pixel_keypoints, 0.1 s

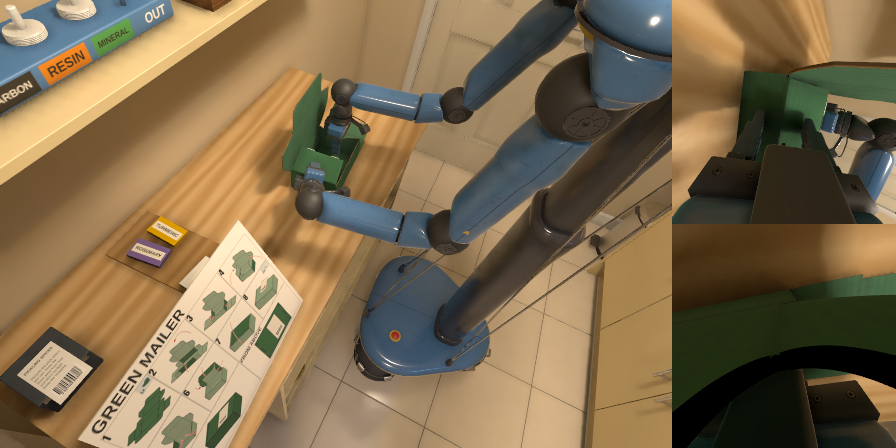R 1 -253 1243, -10 57 82, 35 -75 56, 7. L -70 -141 1071, -5 -41 91, 26 -88 -39, 54. Base. Camera 889, 9 -57 -82

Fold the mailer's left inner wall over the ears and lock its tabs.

R503348508499392510501387505 L480431509477408522470440504 B500500500
